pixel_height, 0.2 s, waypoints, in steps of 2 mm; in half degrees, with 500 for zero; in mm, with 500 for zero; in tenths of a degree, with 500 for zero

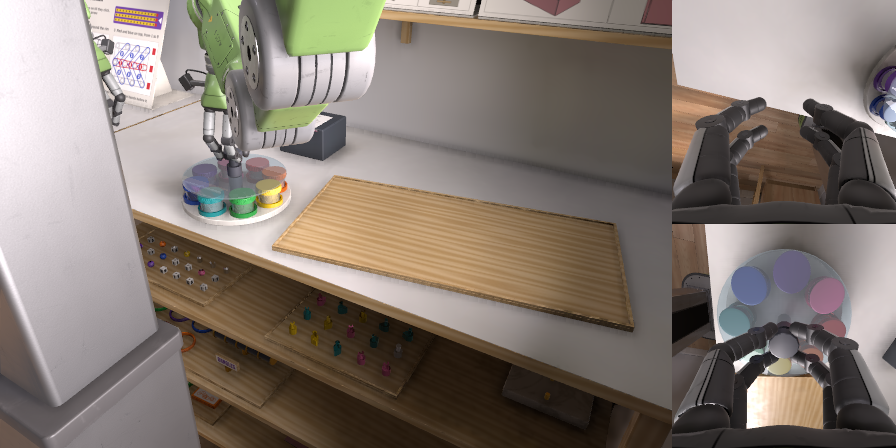R -190 378 884, 0 100 0, 31 0 95, 12, tips 19 -14 146, 18 14 146, -18 14 146, -18 -14 146. L -463 342 950, 0 100 0, 96 0 -29, 40, tips 18 28 147, 18 -28 147, -18 -28 146, -18 28 147. Base. Camera 1277, 0 52 86, 100 -1 0

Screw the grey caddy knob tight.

R231151450500499500501t500499500i500501500m500501500r500499500 L095119467500500500501t500500500i500500500m500500500r500501500 B500500500
